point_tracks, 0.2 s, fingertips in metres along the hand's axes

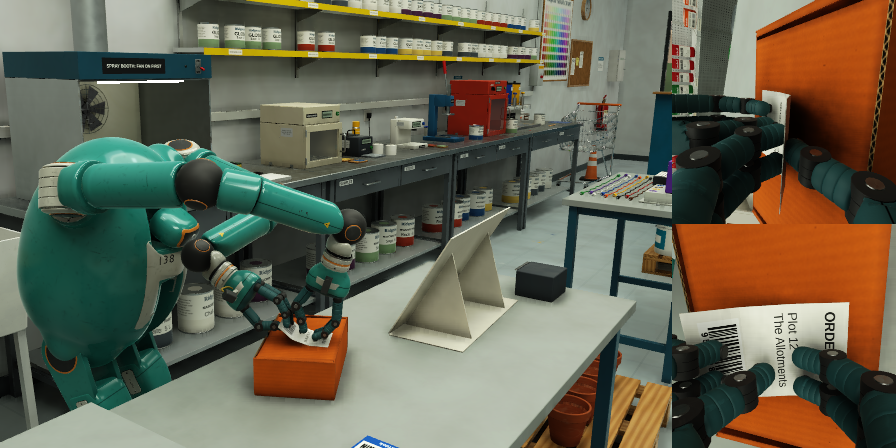R -51 218 1405, -33 91 26, 94 35 -5, 12, tips 0 -15 145, 12 14 147, -12 14 146. L -108 207 1419, 80 60 -10, -56 79 26, 0, tips 0 7 145, 12 -5 146, -12 -5 146. Base. Camera 1438, 1 -97 -23
0: (328.9, 277.0, 1.374)
1: (303.0, 325.6, 1.406)
2: (317.4, 331.1, 1.405)
3 thumb: (0.000, -0.015, 0.145)
4 index: (0.012, 0.014, 0.147)
5 middle: (-0.012, 0.014, 0.146)
10: (238.8, 287.0, 1.432)
11: (281.0, 325.4, 1.422)
12: (286.1, 318.2, 1.417)
13 thumb: (0.000, 0.007, 0.145)
14 index: (0.012, -0.005, 0.146)
15 middle: (-0.012, -0.005, 0.146)
base: (0.000, 0.000, 0.000)

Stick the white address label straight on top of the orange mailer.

0: (328.8, 277.1, 1.373)
1: (302.9, 325.7, 1.406)
2: (317.4, 331.2, 1.404)
3 thumb: (0.000, -0.015, 0.146)
5 middle: (-0.012, 0.014, 0.147)
10: (238.9, 287.1, 1.432)
11: (281.0, 325.5, 1.422)
12: (286.2, 318.3, 1.417)
13 thumb: (0.000, -0.005, 0.139)
14 index: (0.012, 0.006, 0.140)
15 middle: (-0.012, 0.006, 0.141)
